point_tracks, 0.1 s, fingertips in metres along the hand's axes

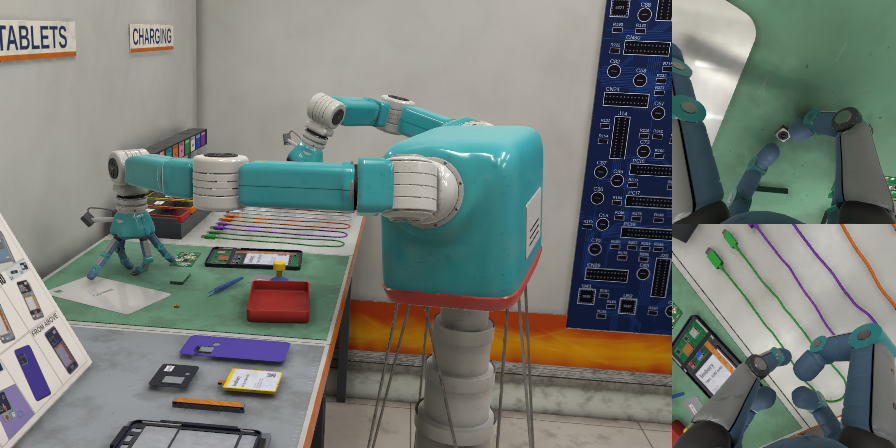R -106 -73 1818, -39 89 25, 92 38 8, 6, tips 0 0 123, 19 0 91, 0 19 91, -19 0 91. L -408 95 1536, -3 97 25, -74 -19 64, 17, tips 0 15 111, 96 0 109, 0 -15 111, -90 0 114. Base. Camera 1303, 4 -97 -25
0: (309.9, 146.7, 1.788)
1: (285.8, 190.4, 1.817)
2: (295.7, 194.5, 1.819)
3 thumb: (0.000, 0.000, 0.123)
4 index: (0.019, 0.000, 0.091)
5 middle: (0.000, 0.019, 0.091)
6 ring: (-0.019, 0.000, 0.091)
10: (131.1, 212.3, 1.506)
11: (128.2, 267.8, 1.548)
12: (138.6, 272.0, 1.525)
13 thumb: (0.000, 0.015, 0.111)
14 index: (0.096, 0.000, 0.109)
15 middle: (0.000, -0.015, 0.111)
16 ring: (-0.090, 0.000, 0.114)
base: (0.000, 0.000, 0.000)

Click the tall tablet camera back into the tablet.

0: (310.0, 146.7, 1.788)
1: (285.8, 190.3, 1.817)
2: (296.0, 194.5, 1.819)
4 index: (0.019, 0.000, 0.092)
5 middle: (0.000, 0.020, 0.091)
6 ring: (-0.019, 0.000, 0.092)
10: (131.3, 215.0, 1.508)
11: (128.3, 270.4, 1.550)
12: (138.7, 274.7, 1.526)
13 thumb: (0.000, 0.015, 0.112)
15 middle: (0.000, -0.016, 0.111)
16 ring: (-0.094, 0.000, 0.110)
